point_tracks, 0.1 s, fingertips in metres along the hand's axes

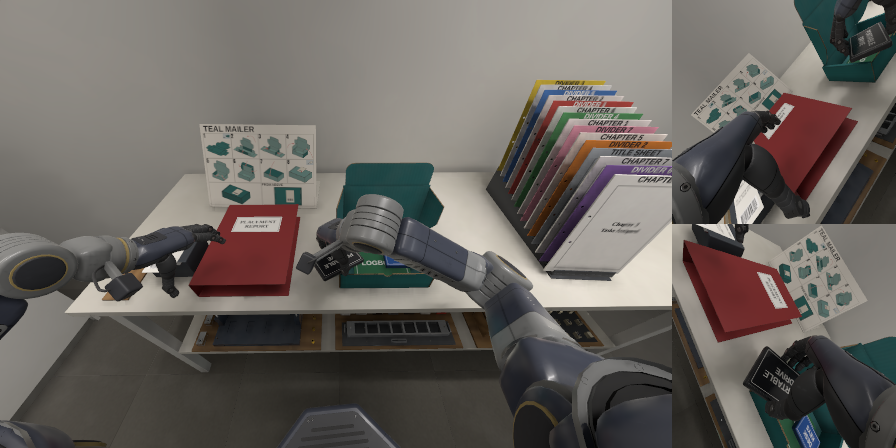R -2 80 525, 9 67 74, -54 -59 60, 64, tips 15 6 125, 21 85 125, 3 85 126, -12 85 122, -28 81 110. L -300 90 492, 7 59 80, -42 75 -51, 96, tips 15 21 118, 21 -115 118, 4 -116 120, -12 -116 116, -27 -110 98. Base. Head -5 44. Camera 1372, 0 -71 -70
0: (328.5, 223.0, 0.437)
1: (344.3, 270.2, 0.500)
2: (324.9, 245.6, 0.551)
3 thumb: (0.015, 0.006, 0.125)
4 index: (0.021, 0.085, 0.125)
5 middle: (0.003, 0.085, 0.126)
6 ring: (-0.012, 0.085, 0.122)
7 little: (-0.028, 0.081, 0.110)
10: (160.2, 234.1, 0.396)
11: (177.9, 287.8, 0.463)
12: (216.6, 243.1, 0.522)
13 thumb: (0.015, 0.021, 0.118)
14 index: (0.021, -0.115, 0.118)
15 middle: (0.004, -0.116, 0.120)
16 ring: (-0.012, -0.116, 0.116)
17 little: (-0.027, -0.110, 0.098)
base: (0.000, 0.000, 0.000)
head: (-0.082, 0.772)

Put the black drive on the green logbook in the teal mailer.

0: (329.1, 222.9, 0.437)
1: (342.9, 267.8, 0.504)
2: (326.9, 247.5, 0.546)
3 thumb: (0.014, 0.033, 0.122)
4 index: (0.021, 0.070, 0.124)
5 middle: (0.004, 0.075, 0.124)
6 ring: (-0.013, 0.081, 0.122)
7 little: (-0.027, 0.081, 0.110)
10: (160.6, 234.1, 0.395)
11: (178.3, 287.8, 0.462)
12: (217.0, 243.0, 0.522)
17 little: (-0.028, -0.113, 0.095)
base: (-0.002, -0.052, -0.030)
